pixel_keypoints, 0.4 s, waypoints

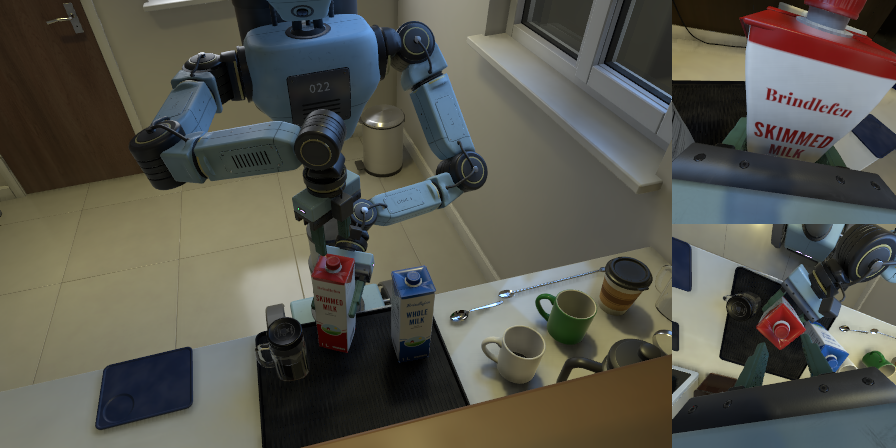R -6 28 849, 8 74 67, 70 -52 49, 47. L -4 167 955, -26 86 -44, -96 -17 24, 67. Camera 917, -7 -74 -67

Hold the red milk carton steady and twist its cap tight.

R489443499483538498507506501 L511542501478615500516627501
